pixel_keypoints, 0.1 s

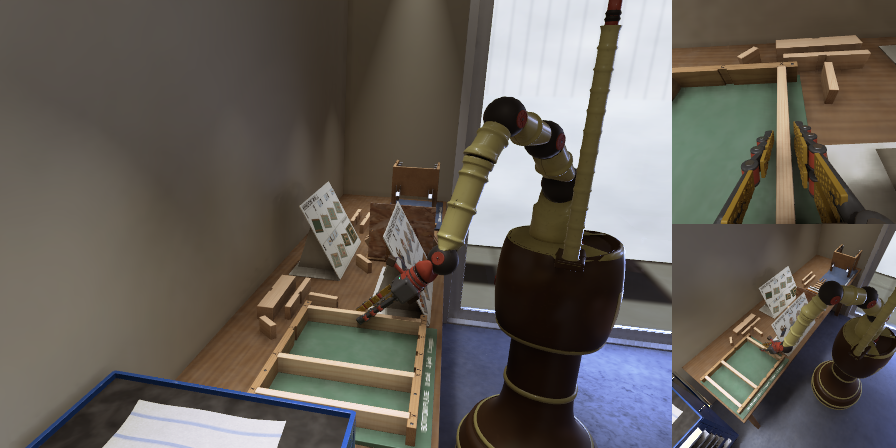R 82 259 1371, -73 59 35, 22 -28 93, 30. Base. Camera 1506, 2 -95 -30

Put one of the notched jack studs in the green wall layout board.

R561594497526635494529621500 B500500500
